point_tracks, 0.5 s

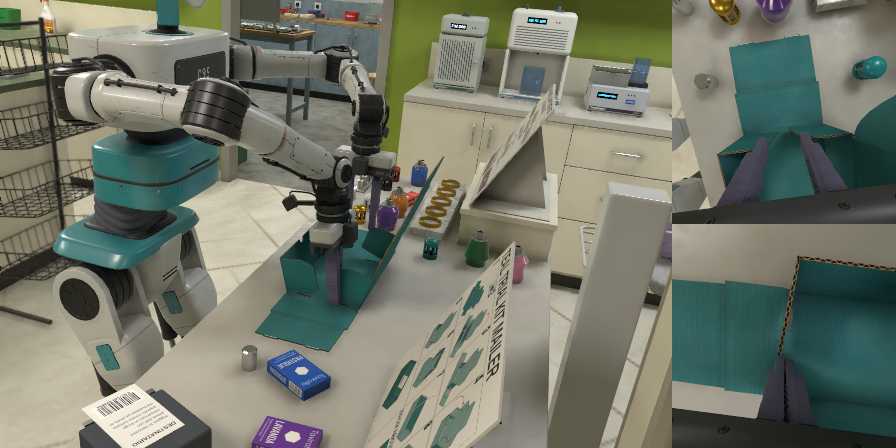R -1 145 1219, 2 94 34, 35 -33 88, 2. L 55 -7 1397, -6 93 37, 94 18 -28, 46. Base. Camera 1415, 8 -92 -38
0: (332.7, 239.7, 1.178)
1: (332.3, 298.2, 1.209)
2: (336.2, 293.3, 1.229)
10: (363.0, 169.8, 1.352)
11: (372.7, 222.7, 1.388)
12: (345.2, 217.6, 1.407)
base: (0.000, 0.000, 0.000)

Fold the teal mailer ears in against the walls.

0: (331.3, 241.6, 1.177)
1: (328.5, 303.4, 1.195)
2: (337.3, 291.8, 1.241)
10: (363.6, 177.3, 1.357)
11: (372.2, 229.6, 1.395)
12: (345.5, 224.2, 1.412)
